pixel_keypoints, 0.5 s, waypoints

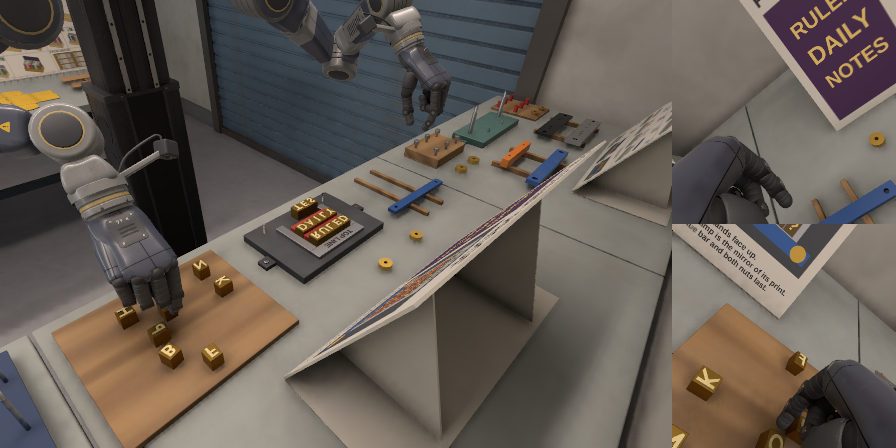R -238 104 537, -4 80 59, 73 43 -53, 15, tips 15 26 124, 16 67 125, 6 44 74, -10 40 66, -22 39 59. L 165 -205 772, -5 81 59, -74 -42 52, 10, tips 15 -29 124, 15 -64 125, 6 -43 74, -10 -40 66, -21 -39 60. Base. Camera 1305, 5 -81 -59

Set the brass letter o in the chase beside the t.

R310519514326609510336627514t500502500i499498500m500500500r500500500l500500500 L592252500t500501500i500500500m500500500r500500499l500500500 B500500500
